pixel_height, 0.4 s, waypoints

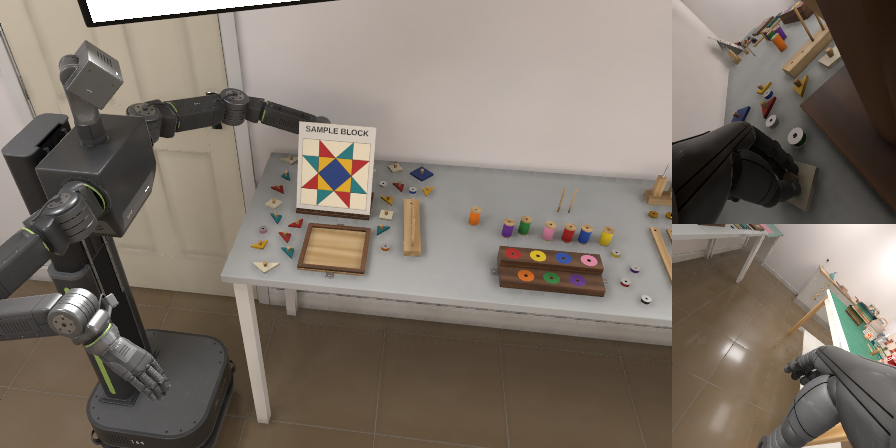R -389 980 678, 0 100 0, 93 0 -35, 81, tips 13 -10 103, 18 89 104, 3 90 105, -11 90 102, -24 88 86. L 35 1179 1632, 0 100 0, -99 0 14, 4, tips 13 -30 105, 20 -47 106, 6 -47 106, -8 -34 53, -18 -33 48. Base. Camera 1200, -1 65 76, 100 1 0

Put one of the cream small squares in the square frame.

R143378220t500500500 L347170046500501500496t501490497i499505499m500505498r500500498l501499497 B500500500
